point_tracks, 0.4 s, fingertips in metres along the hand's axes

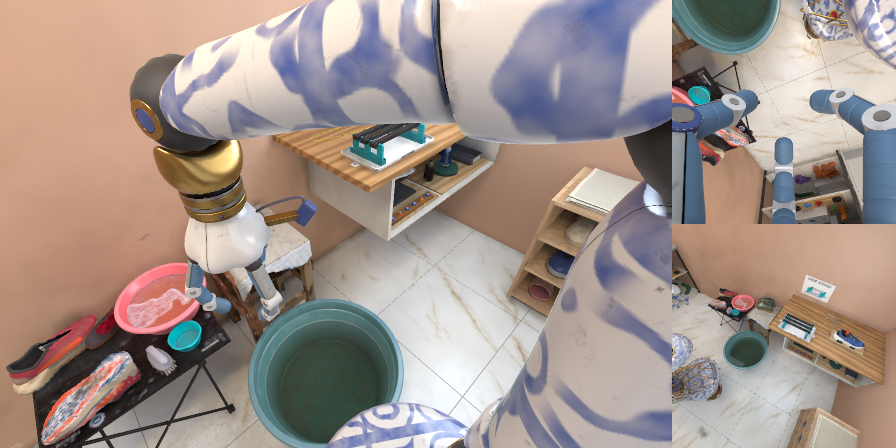R -114 95 425, 4 77 64, -20 63 -75, 49, tips 0 -33 146, 28 16 146, -28 16 147. Base. Camera 1409, -5 -76 -64
0: (224.3, 226.1, 0.348)
1: (258.0, 275.6, 0.451)
2: (236.7, 317.8, 0.399)
3 thumb: (0.000, -0.033, 0.146)
4 index: (0.028, 0.016, 0.146)
5 middle: (-0.028, 0.016, 0.147)
base: (0.000, 0.000, 0.000)

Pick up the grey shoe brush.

0: (224.4, 225.9, 0.348)
1: (258.0, 275.5, 0.451)
2: (236.8, 317.8, 0.399)
base: (-0.010, 0.024, -0.014)
